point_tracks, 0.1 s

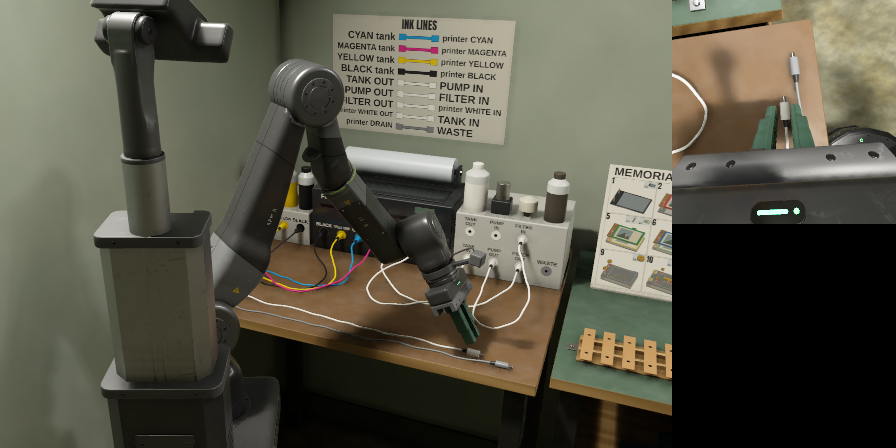R 263 216 1325, 44 89 11, -44 33 -83, 15. Camera 737, 0 -93 -37
0: (443.5, 279.5, 1.311)
1: (472.1, 329.4, 1.340)
2: (467.2, 337.8, 1.310)

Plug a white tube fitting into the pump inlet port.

0: (444.0, 285.5, 1.315)
1: (472.5, 335.1, 1.344)
2: (467.5, 343.6, 1.314)
